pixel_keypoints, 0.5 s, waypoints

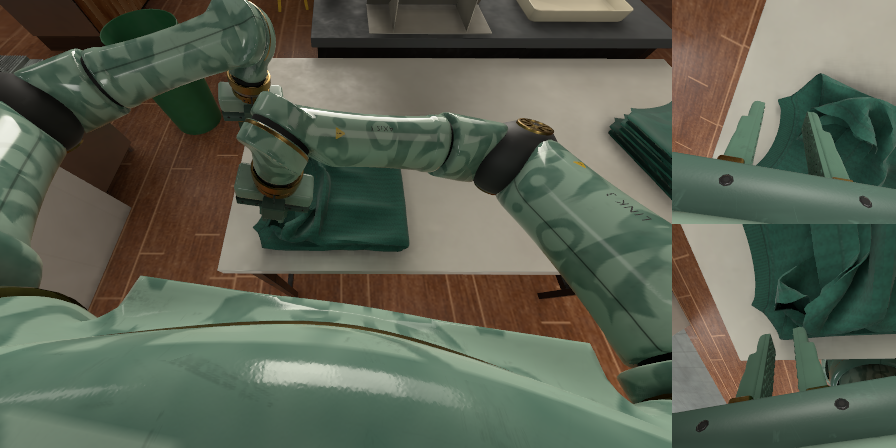R -122 -17 436, -29 39 88, 96 12 26, 19. L -176 -191 512, -20 40 89, 96 -10 26, 37. Base. Head 8 66. Camera 486, 0 -41 -91

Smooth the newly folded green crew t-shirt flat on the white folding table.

R485427508460477503476481502 L414298480437369490409378480 B500500500
